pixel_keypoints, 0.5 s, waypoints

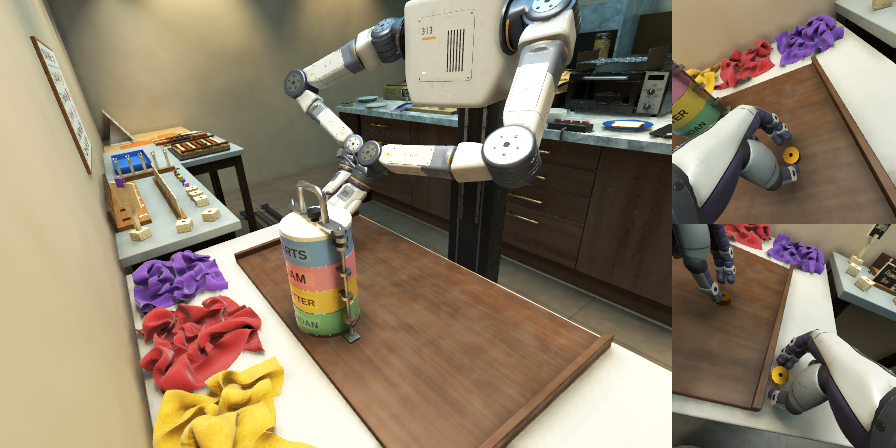R 16 -30 1141, 21 96 19, -91 26 -31, 36, tips 15 21 124, 23 72 126, 6 72 126, -10 40 66, -21 39 59. L -4 16 971, -9 79 61, 73 -36 58, 36, tips 15 -21 124, 23 -73 126, 6 -72 126, -10 -40 67, -22 -39 59. Base. Camera 488, -10 -90 -43

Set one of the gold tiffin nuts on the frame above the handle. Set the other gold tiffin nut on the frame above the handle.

R496430500t500500500i500500499r500500500l499500501 L503464509505513506492523511t500500500m500500500r500500500l501500500 B500500500
